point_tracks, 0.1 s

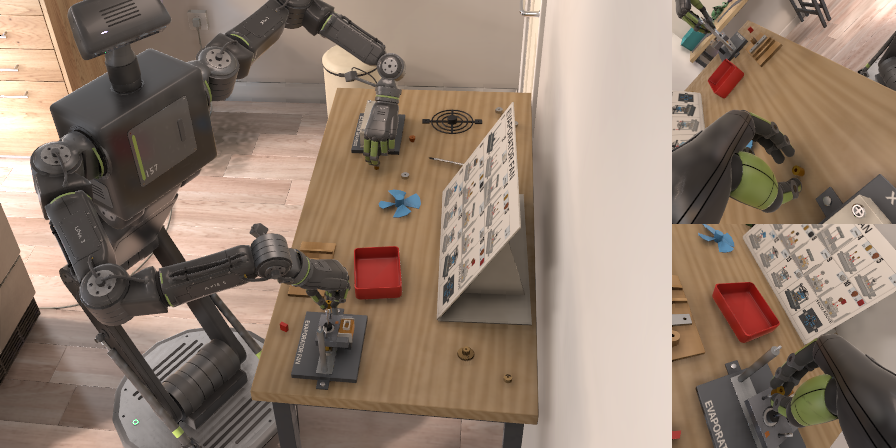R -16 152 1699, 8 74 67, 87 -38 31, 2, tips 15 38 124, 23 55 126, 7 55 126, -10 42 57, -22 42 51. L 101 -171 2168, 7 76 65, 32 -63 70, 25, tips 15 -27 125, 24 -67 125, 6 -66 125, -10 -40 66, -22 -39 59. Base. Camera 2193, -7 -75 -65
0: (321.7, 257.2, 1.618)
1: (322.0, 302.8, 1.695)
2: (332.0, 298.2, 1.703)
3: (0.015, 0.038, 0.124)
4: (0.023, 0.055, 0.126)
5: (0.007, 0.055, 0.126)
6: (-0.010, 0.042, 0.057)
7: (-0.022, 0.042, 0.051)
10: (373.5, 114.9, 2.090)
11: (377.9, 149.8, 2.184)
12: (372.7, 160.1, 2.153)
13: (0.015, -0.027, 0.125)
14: (0.024, -0.067, 0.125)
15: (0.006, -0.066, 0.125)
16: (-0.010, -0.040, 0.066)
17: (-0.022, -0.039, 0.059)
base: (0.000, 0.000, 0.000)

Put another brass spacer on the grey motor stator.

0: (321.7, 257.2, 1.618)
1: (322.5, 302.5, 1.696)
2: (331.4, 298.4, 1.702)
3: (0.016, 0.048, 0.121)
4: (0.022, 0.050, 0.124)
5: (0.006, 0.050, 0.123)
6: (-0.010, 0.043, 0.056)
7: (-0.022, 0.041, 0.052)
10: (373.4, 114.9, 2.090)
11: (377.7, 149.9, 2.183)
12: (372.6, 160.1, 2.152)
13: (0.015, -0.027, 0.124)
14: (0.024, -0.067, 0.126)
15: (0.006, -0.067, 0.126)
17: (-0.021, -0.039, 0.060)
